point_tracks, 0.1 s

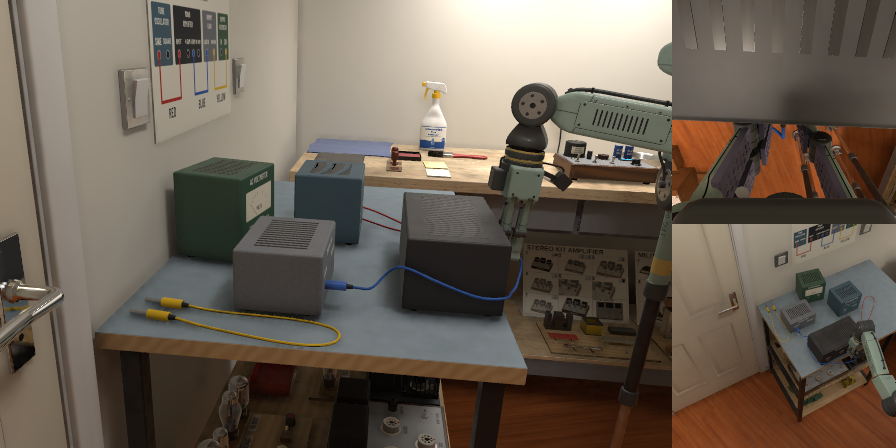R 297 38 983, -11 94 31, 5 -31 95, 25. Base. Camera 386, 4 -95 -31
0: (518.1, 178.3, 0.946)
1: (506.8, 249.0, 0.962)
2: (500.9, 240.2, 1.005)
base: (0.000, 0.000, 0.000)

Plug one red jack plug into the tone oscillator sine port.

0: (523.6, 167.9, 0.941)
1: (513.7, 239.5, 0.956)
2: (504.8, 230.4, 1.001)
